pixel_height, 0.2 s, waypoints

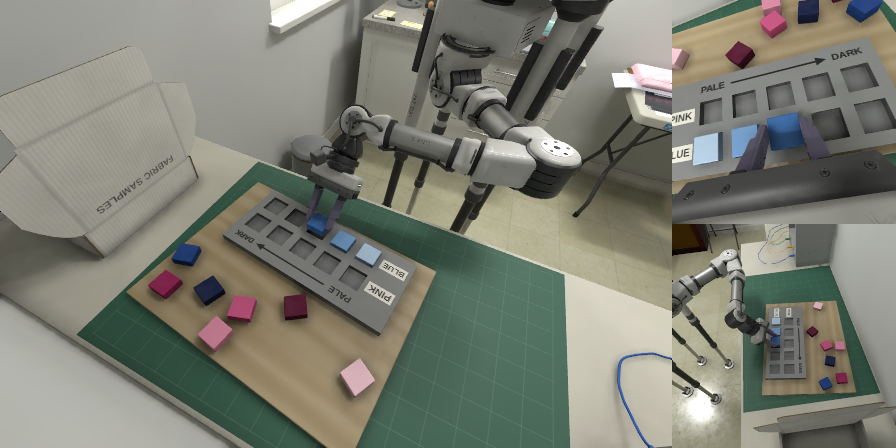R -6 525 455, -33 79 -52, -84 1 54, 43. Base. Camera 587, 4 76 64, 100 -6 0

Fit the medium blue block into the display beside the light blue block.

R320220056500501500490 B500500500
